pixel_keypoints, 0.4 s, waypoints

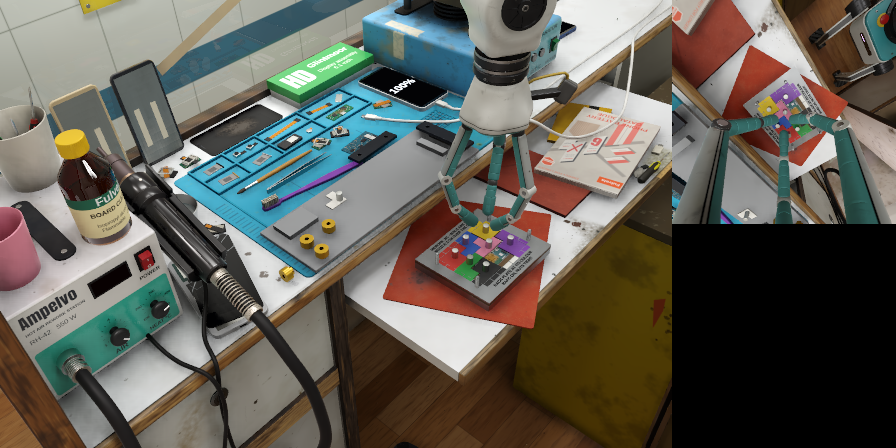R 195 -10 839, 7 77 64, -36 62 -70, 19, tips 0 -16 199, 14 8 200, -14 8 200. Base. Camera 1339, -8 -75 -65

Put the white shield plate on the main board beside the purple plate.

R601318479594429481604453483t500500500i500500500m500500500 B500500500
